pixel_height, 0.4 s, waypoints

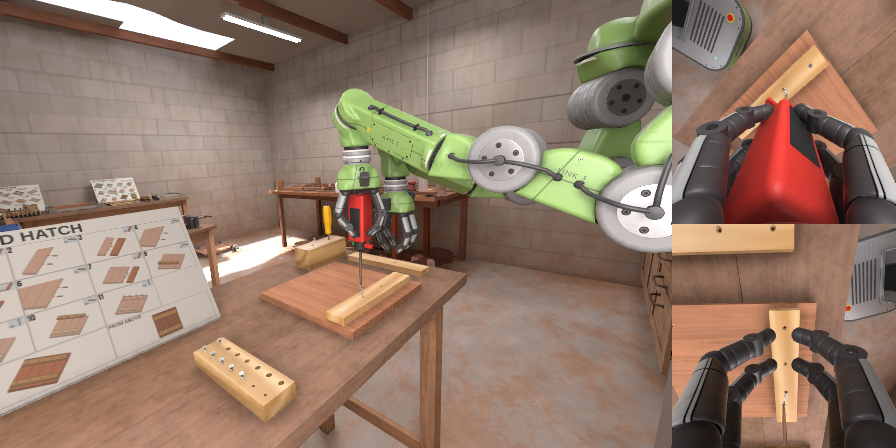R 149 240 789, 0 100 0, 75 0 -66, 15, tips 18 -16 146, 18 16 147, -18 16 147, -18 -16 147. L 46 164 673, 1 100 2, -100 1 -7, 18, tips 20 16 144, 18 -18 145, -18 -17 145, -18 18 145. Base. Camera 364, -1 21 98, 100 6 0

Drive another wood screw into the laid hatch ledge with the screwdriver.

R396244125500499500499i500501500m500499500r500500500 L360224213499500499486t498470483i504544470m500543471r500457472 B500500501
